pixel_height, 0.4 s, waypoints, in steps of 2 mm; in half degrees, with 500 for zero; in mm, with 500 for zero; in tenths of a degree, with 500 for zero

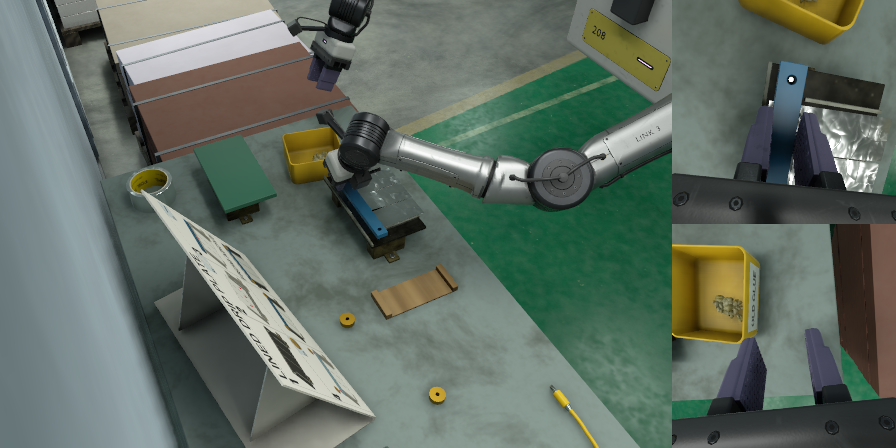R -46 805 1208, -38 88 -28, -46 8 89, 36. L 5 850 934, -20 89 42, 90 -1 44, 21. Base. Camera 1806, -1 72 69, 100 1 0

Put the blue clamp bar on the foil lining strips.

R320079500500500500500 L344180473500500500479 B500500500
